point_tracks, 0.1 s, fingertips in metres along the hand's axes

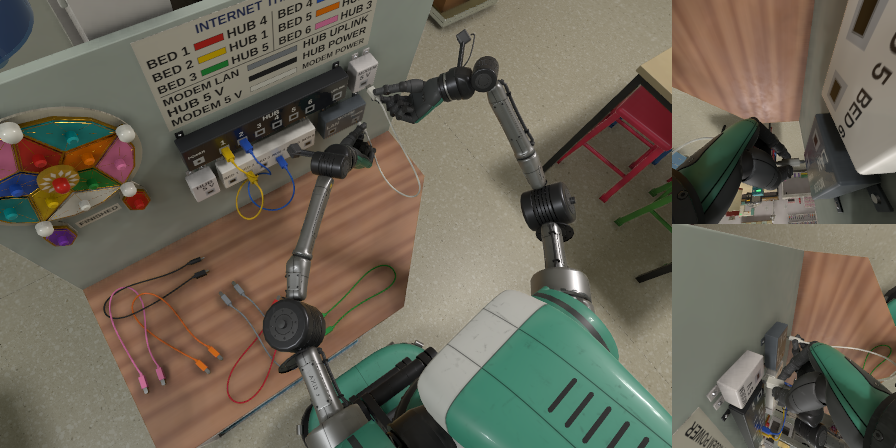R 93 -280 943, -100 0 -5, -5 28 96, 0, tips 17 36 124, 17 58 126, 7 45 62, -10 43 56, -22 42 50. L 64 -229 1064, 39 -81 43, -13 -51 -85, 0, tips 11 -35 125, 16 -55 126, 6 -45 64, -10 -42 56, -22 -42 51. Base. Camera 1099, 9 -39 -92
0: (431.8, 95.7, 0.950)
1: (378.3, 92.2, 0.934)
2: (376.9, 97.5, 0.953)
3 thumb: (0.017, 0.036, 0.124)
4 index: (0.017, 0.058, 0.126)
5 middle: (0.007, 0.045, 0.062)
6 ring: (-0.010, 0.043, 0.056)
7 little: (-0.022, 0.042, 0.050)
10: (342.1, 166.8, 1.012)
11: (360.5, 127.1, 1.056)
12: (361.1, 132.9, 1.073)
13 thumb: (0.011, -0.035, 0.125)
14 index: (0.016, -0.055, 0.126)
15 middle: (0.006, -0.045, 0.064)
16 ring: (-0.010, -0.042, 0.056)
17 little: (-0.022, -0.042, 0.051)
base: (0.000, 0.000, 0.000)

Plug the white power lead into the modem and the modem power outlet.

0: (431.8, 95.7, 0.949)
1: (378.3, 92.2, 0.934)
2: (377.0, 97.4, 0.953)
3 thumb: (0.018, 0.051, 0.119)
4 index: (0.019, 0.042, 0.120)
10: (342.0, 166.4, 1.013)
11: (360.0, 126.7, 1.057)
12: (360.7, 132.4, 1.074)
13 thumb: (0.017, -0.058, 0.116)
14 index: (0.020, -0.034, 0.117)
15 middle: (0.006, -0.045, 0.063)
17 little: (-0.021, -0.042, 0.051)
